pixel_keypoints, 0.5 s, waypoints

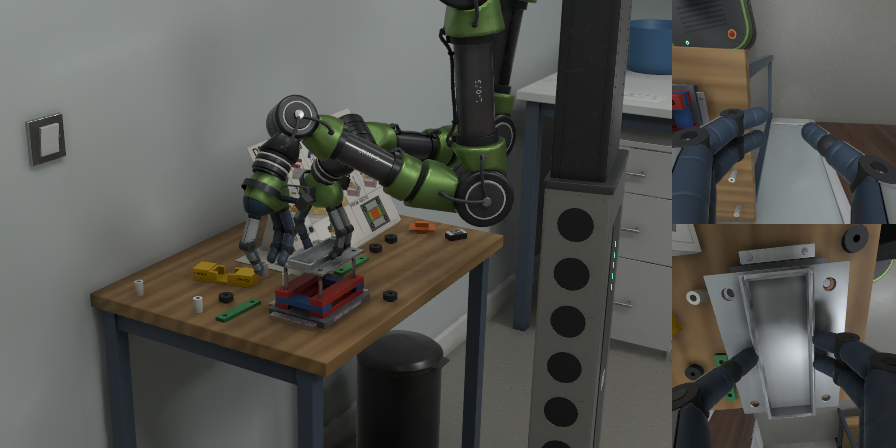R -28 45 2023, 1 95 32, 84 17 -51, 46, tips 0 -31 144, 12 32 146, -12 32 146. L -113 60 1729, 0 94 34, -58 28 -77, 30, tips 0 24 145, 12 -23 146, -12 -23 146. Base. Camera 848, 0 -94 -34

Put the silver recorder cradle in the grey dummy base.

R484471507474554505496562508t500529490i500475493m500476493 L430450500421560499442544501t500500500i500500500m500500500 B500500500
